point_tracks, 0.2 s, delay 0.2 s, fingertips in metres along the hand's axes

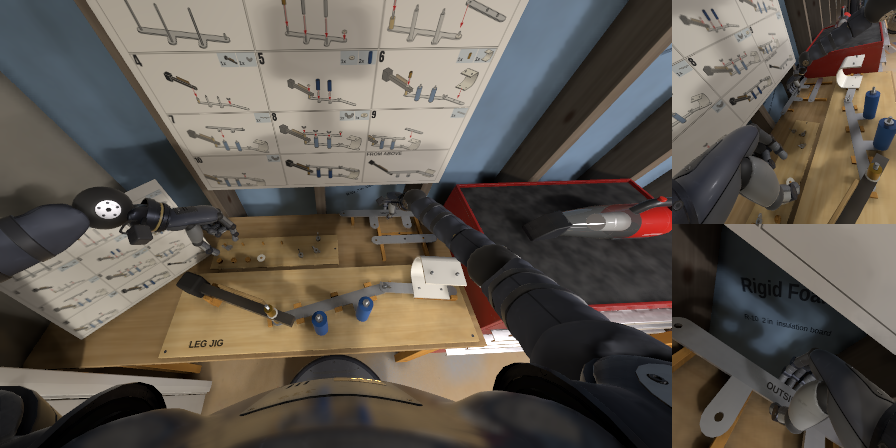R 211 -48 920, -9 57 82, -5 -82 57, 29, tips 16 25 124, 21 69 125, 4 69 125, -13 68 122, -28 67 110. L -275 48 553, 21 69 69, -67 62 -41, 22, tips 15 -21 125, 15 -73 126, 6 -43 74, -10 -40 66, -22 -39 59. Base. Camera 724, 0 -59 -80
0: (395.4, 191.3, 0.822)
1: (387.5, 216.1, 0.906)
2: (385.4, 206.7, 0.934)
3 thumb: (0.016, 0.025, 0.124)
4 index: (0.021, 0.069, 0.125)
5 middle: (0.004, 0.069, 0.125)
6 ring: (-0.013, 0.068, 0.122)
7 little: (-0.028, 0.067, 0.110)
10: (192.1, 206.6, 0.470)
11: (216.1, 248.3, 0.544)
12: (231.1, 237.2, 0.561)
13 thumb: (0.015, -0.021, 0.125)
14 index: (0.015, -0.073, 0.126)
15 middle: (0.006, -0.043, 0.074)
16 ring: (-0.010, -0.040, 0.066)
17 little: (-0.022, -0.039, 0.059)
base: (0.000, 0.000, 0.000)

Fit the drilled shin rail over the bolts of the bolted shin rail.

0: (395.6, 190.4, 0.817)
1: (387.3, 214.0, 0.906)
2: (385.8, 207.4, 0.925)
3 thumb: (0.017, 0.045, 0.118)
4 index: (0.020, 0.060, 0.123)
5 middle: (0.004, 0.063, 0.123)
6 ring: (-0.013, 0.064, 0.121)
7 little: (-0.028, 0.068, 0.110)
10: (192.0, 206.6, 0.469)
11: (216.1, 248.3, 0.544)
12: (231.0, 237.2, 0.561)
13 thumb: (0.015, -0.020, 0.125)
14 index: (0.015, -0.072, 0.126)
17 little: (-0.021, -0.039, 0.059)
